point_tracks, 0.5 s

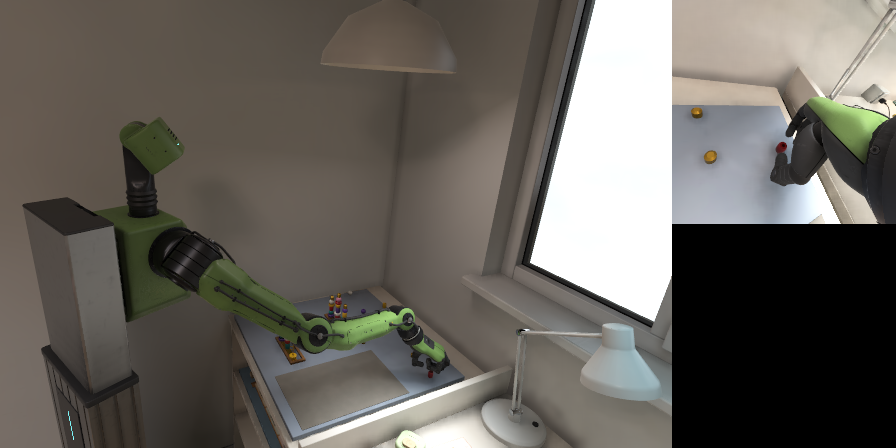R 287 449 1254, -1 89 46, 98 11 -18, 18, tips 17 24 106, 17 70 108, 6 43 74, -10 41 66. Base. Camera 1624, 7 -94 -33
0: (432.4, 338.6, 1.199)
1: (421.4, 366.9, 1.257)
2: (433.9, 369.1, 1.250)
3: (0.017, 0.024, 0.106)
4: (0.017, 0.070, 0.108)
5: (0.006, 0.043, 0.074)
6: (-0.010, 0.041, 0.066)
base: (0.000, 0.000, 0.000)

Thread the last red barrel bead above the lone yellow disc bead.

0: (435.0, 344.4, 1.202)
1: (423.7, 372.5, 1.260)
2: (436.1, 374.5, 1.253)
4: (0.017, 0.069, 0.108)
